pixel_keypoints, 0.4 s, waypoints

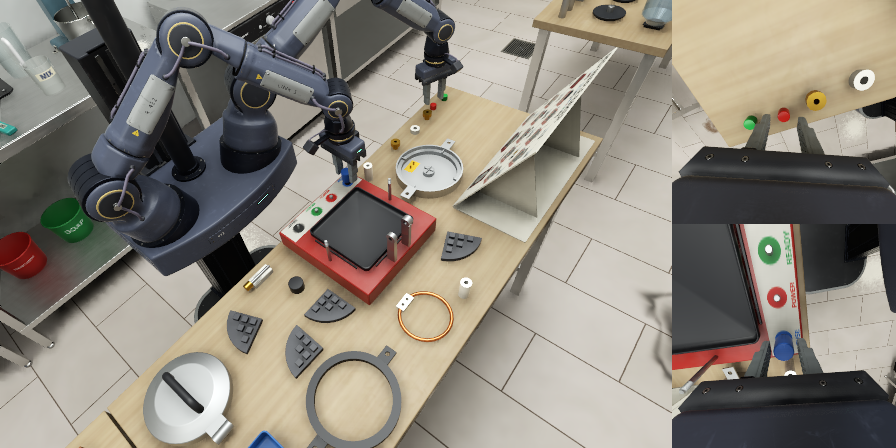R 26 -129 1074, 12 61 78, -70 -50 50, 38. L 301 -391 1302, 12 61 78, -90 40 -17, 38. Base. Camera 1692, -12 -61 -78

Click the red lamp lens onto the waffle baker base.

R502358483516422485500407485 L598264509
